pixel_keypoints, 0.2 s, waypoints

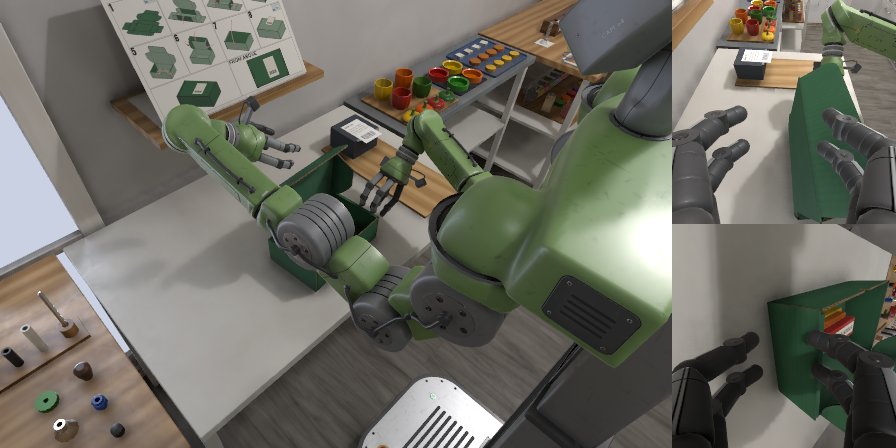R 105 -47 1205, -52 83 18, -48 -12 -87, 44, tips 18 -30 147, 18 30 146, -18 35 147, -18 -30 147. L -130 -175 993, 55 -2 84, 73 51 -46, 70, tips 18 43 147, 18 -43 147, -18 -43 147, -18 43 147. Base. Camera 1703, 3 -69 -72

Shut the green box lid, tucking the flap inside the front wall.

R561420503542478506532472501t500500501i500501500m500471492r500500500 L415389497465410499441387496t500500500i500500500m500500499r500500500 B500500500
